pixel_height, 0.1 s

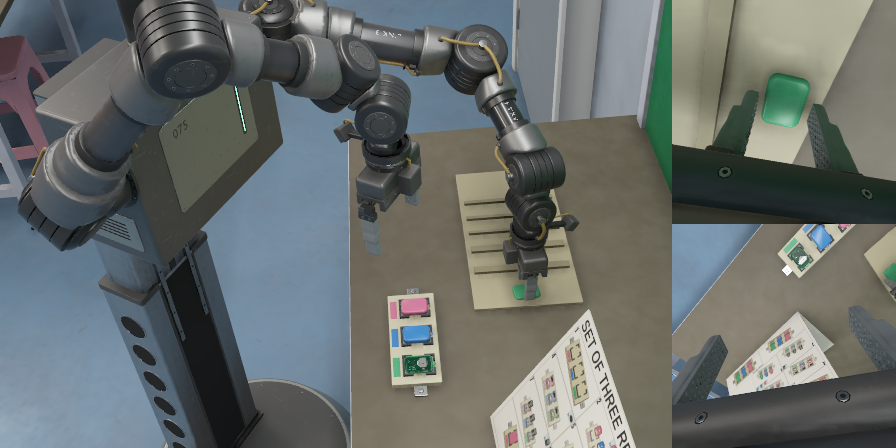R -15 928 995, 0 100 0, 52 0 85, 110. L 230 1317 1204, 0 100 0, 8 0 -100, 46. Camera 1349, -7 68 73, 99 11 0

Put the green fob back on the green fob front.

R392221421500500500500 L526286024
